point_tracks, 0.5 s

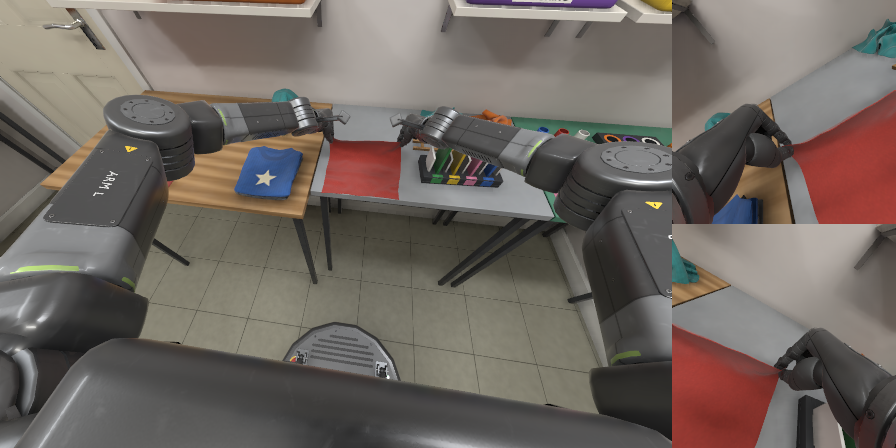R 211 -264 727, -16 29 95, 14 -94 31, 0, tips 10 45 123, 22 48 125, 7 45 62, -10 43 56, -22 41 51. L -17 -288 748, 21 34 92, -14 94 -31, 0, tips 15 -40 125, 17 -53 126, 7 -45 62, -10 -43 56, -22 -42 51. Base. Head 8 54. Camera 556, -1 -53 -85
0: (419.1, 114.2, 0.614)
1: (400.0, 144.3, 0.724)
2: (400.3, 139.2, 0.730)
3: (0.010, 0.045, 0.123)
4: (0.022, 0.048, 0.125)
5: (0.007, 0.045, 0.062)
6: (-0.010, 0.043, 0.056)
7: (-0.022, 0.041, 0.051)
10: (320.3, 107.6, 0.638)
11: (329.5, 139.2, 0.745)
12: (330.3, 134.3, 0.751)
13: (0.015, -0.040, 0.125)
14: (0.017, -0.053, 0.126)
15: (0.007, -0.045, 0.062)
16: (-0.010, -0.043, 0.056)
17: (-0.022, -0.042, 0.051)
base: (0.000, 0.000, 0.000)
head: (0.139, 0.943)

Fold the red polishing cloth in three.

0: (418.1, 135.9, 0.595)
1: (399.1, 156.5, 0.713)
2: (399.6, 150.5, 0.715)
3: (0.016, 0.058, 0.118)
4: (0.019, 0.035, 0.119)
5: (0.007, 0.044, 0.063)
6: (-0.010, 0.044, 0.056)
7: (-0.021, 0.041, 0.051)
10: (316.2, 128.1, 0.618)
11: (327.6, 150.6, 0.732)
12: (328.3, 144.7, 0.734)
13: (0.017, -0.057, 0.118)
14: (0.019, -0.036, 0.119)
15: (0.007, -0.044, 0.063)
16: (-0.010, -0.044, 0.056)
17: (-0.021, -0.041, 0.052)
head: (0.139, 0.942)
